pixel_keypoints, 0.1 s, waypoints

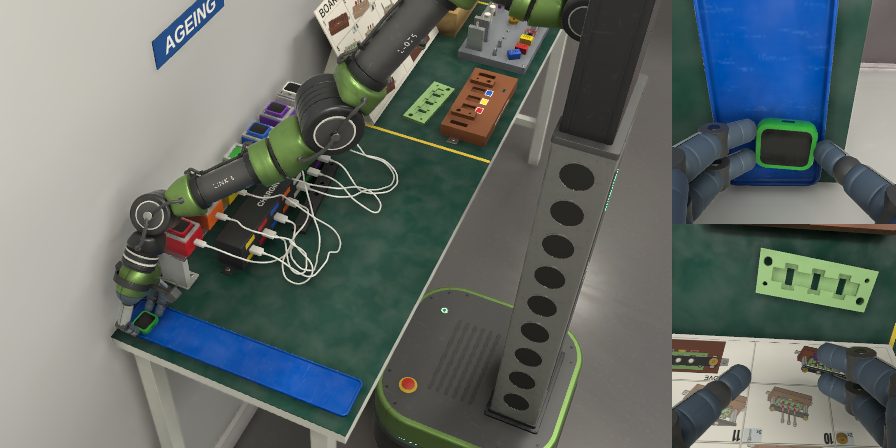R 197 -438 1994, -7 68 73, -29 69 -66, 46, tips 0 -32 146, 12 31 147, -12 31 147. L -354 173 1593, -6 67 74, -49 63 -60, 39, tips 0 30 146, 12 -27 147, -12 -27 148. Base. Camera 1292, 0 -69 -72

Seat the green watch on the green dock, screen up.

R591151500586206499580227501t500500500i500500500m500499500 L302578500302651503316627497t500492498i500505498m500505498 B500500500
